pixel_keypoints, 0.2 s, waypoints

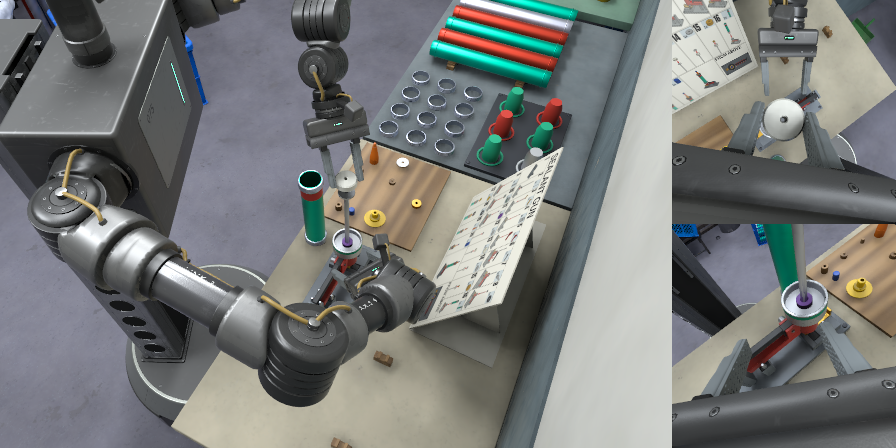R 38 86 1108, -42 -19 89, 84 -45 30, 76. L 19 -88 1013, 19 92 35, -95 26 -16, 43. Base. Camera 1109, -2 -58 -82

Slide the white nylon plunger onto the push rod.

R546585500 L496341506495439506523428505 B500500500
